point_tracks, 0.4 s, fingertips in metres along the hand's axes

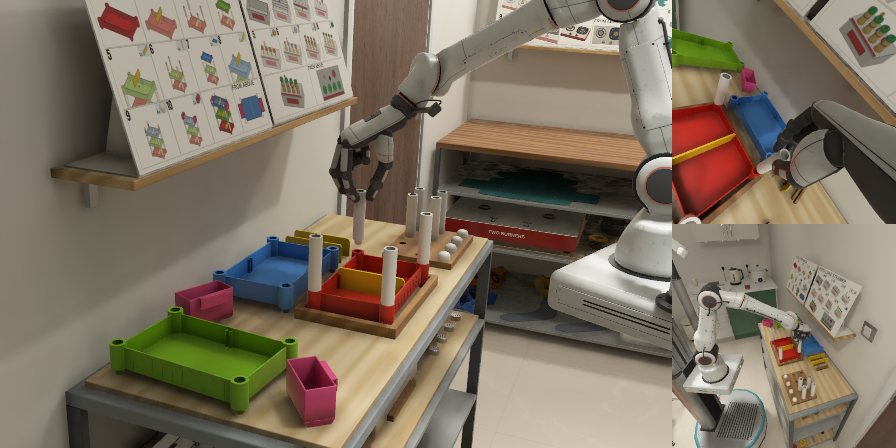R 55 -68 1686, -6 95 32, -99 -2 -14, 13, tips 21 49 176, 34 81 177, 8 86 178, -14 60 80, -31 59 73. Base. Camera 667, 3 -95 -31
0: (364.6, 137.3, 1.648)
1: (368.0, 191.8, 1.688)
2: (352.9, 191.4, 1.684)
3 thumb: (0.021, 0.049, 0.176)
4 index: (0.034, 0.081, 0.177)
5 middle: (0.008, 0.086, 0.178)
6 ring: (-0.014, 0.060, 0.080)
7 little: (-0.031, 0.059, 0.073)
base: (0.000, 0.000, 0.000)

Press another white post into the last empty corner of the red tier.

0: (364.7, 141.2, 1.650)
1: (364.8, 195.6, 1.689)
2: (355.4, 195.3, 1.686)
3 thumb: (0.023, 0.071, 0.169)
4 index: (0.031, 0.071, 0.173)
5 middle: (0.008, 0.073, 0.173)
6 ring: (-0.015, 0.062, 0.079)
7 little: (-0.030, 0.059, 0.072)
